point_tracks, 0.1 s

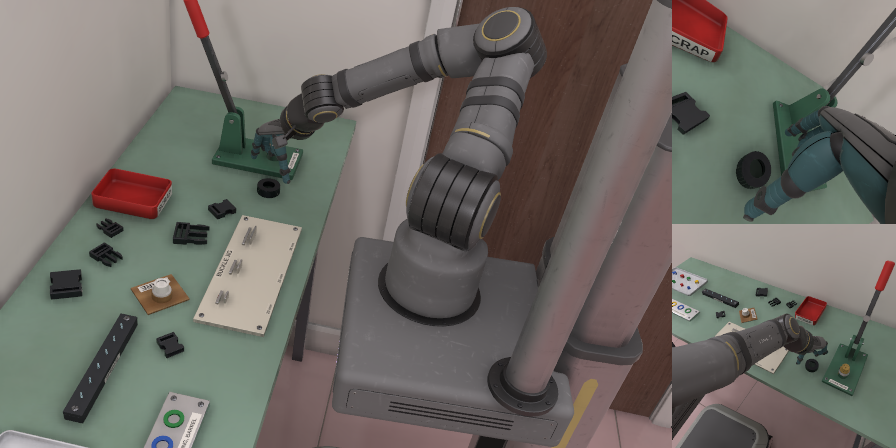R -124 -109 1362, -12 78 61, -66 -52 54, 59, tips 12 -11 103, 13 86 105, 5 37 63. Base. Camera 827, 12 -78 -61
0: (272.7, 107.9, 1.289)
1: (281.8, 175.0, 1.340)
2: (255.6, 154.6, 1.383)
3: (0.012, -0.011, 0.103)
4: (0.013, 0.086, 0.105)
5: (0.005, 0.037, 0.063)
base: (0.000, 0.000, 0.000)

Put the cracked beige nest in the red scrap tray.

0: (273.7, 106.9, 1.290)
1: (281.1, 173.8, 1.341)
2: (256.8, 153.9, 1.384)
3: (0.012, -0.006, 0.104)
4: (0.013, 0.085, 0.104)
